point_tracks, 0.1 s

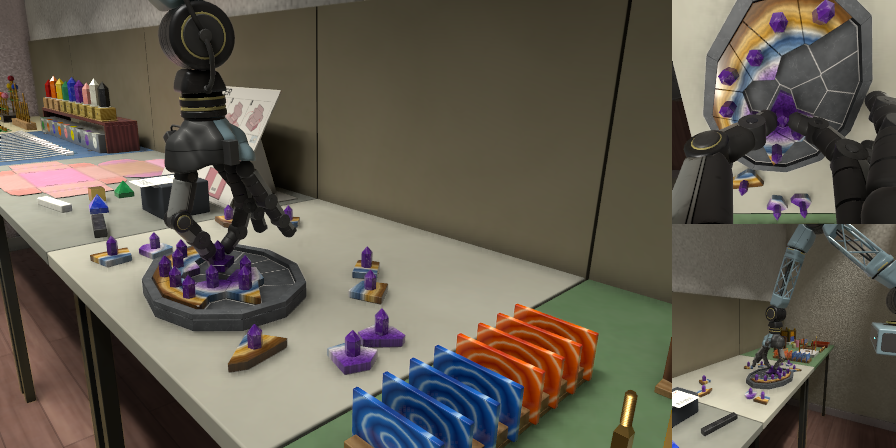R -170 25 759, 3 95 32, 72 -24 65, 10, tips 0 -19 175, 30 95 176, 0 14 177, -30 105 172. Base. Camera 1171, 1 -96 -29
0: (208.1, 157.8, 0.720)
1: (208.0, 242.9, 0.749)
2: (225.9, 237.4, 0.769)
3: (0.000, -0.019, 0.175)
4: (0.030, 0.095, 0.176)
5: (0.000, 0.014, 0.177)
6: (-0.030, 0.105, 0.172)
base: (0.000, 0.000, 0.000)

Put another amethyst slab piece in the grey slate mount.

0: (208.1, 160.0, 0.721)
1: (210.9, 244.1, 0.753)
2: (222.9, 240.4, 0.766)
3: (0.000, -0.007, 0.170)
4: (0.030, 0.094, 0.177)
5: (0.000, -0.006, 0.168)
6: (-0.030, 0.107, 0.170)
